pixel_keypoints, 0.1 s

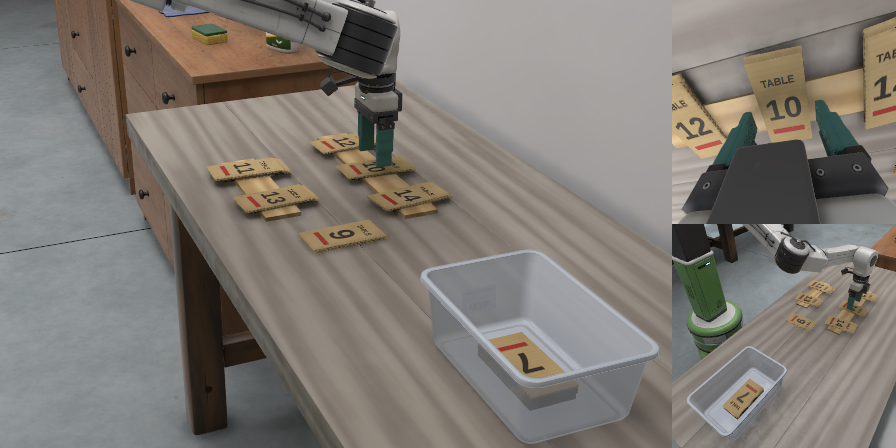R 72 -134 1768, 0 90 43, 34 41 -85, 76. Base. Camera 1498, 0 -90 -44

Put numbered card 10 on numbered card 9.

R539304502 B500500500
